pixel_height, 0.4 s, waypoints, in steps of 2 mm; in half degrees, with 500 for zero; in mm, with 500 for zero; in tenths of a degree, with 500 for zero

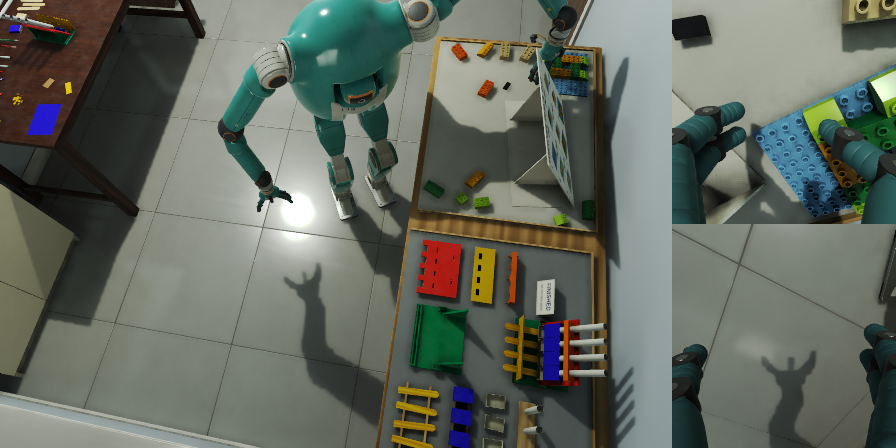R -475 1965 984, 0 100 0, 95 0 31, 126, tips 0 -75 146, 12 74 147, -12 74 147. L 583 1475 1210, -5 100 -7, 70 8 71, 61, tips 0 38 144, 12 -40 147, -12 -40 147. Base. Camera 2304, -9 91 41, 99 10 0

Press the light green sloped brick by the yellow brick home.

R274203170500500500500i500500500m500500500 L540074410498501502499t500498502i500504500m500504500 B500500500
